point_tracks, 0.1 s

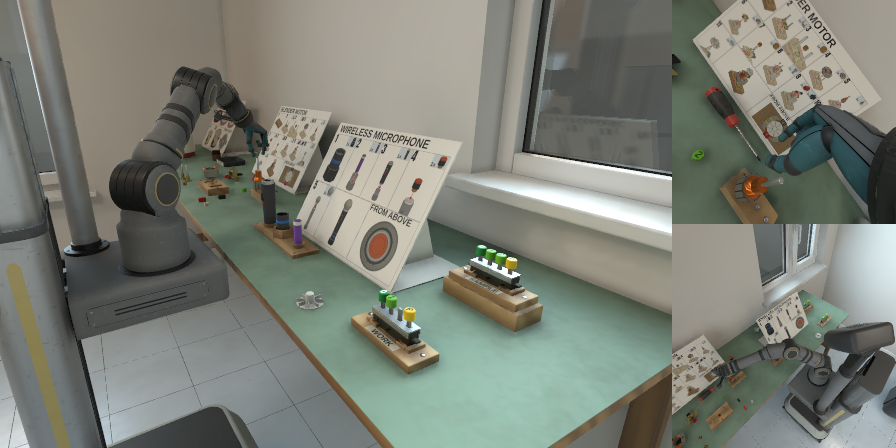R -257 -237 1404, 2 93 37, 70 -28 66, 14, tips 13 21 104, 13 58 105, 5 37 62. Base. Camera 379, -1 -94 -33
0: (254.1, 114.5, 1.360)
1: (253.2, 152.4, 1.393)
2: (261.7, 150.7, 1.416)
3: (0.013, 0.021, 0.104)
4: (0.013, 0.058, 0.105)
5: (0.005, 0.037, 0.062)
base: (0.000, 0.000, 0.000)

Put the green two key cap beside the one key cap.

0: (243.7, 134.8, 1.401)
1: (243.5, 171.3, 1.434)
2: (251.7, 169.2, 1.456)
3: (0.013, 0.021, 0.105)
5: (0.005, 0.036, 0.062)
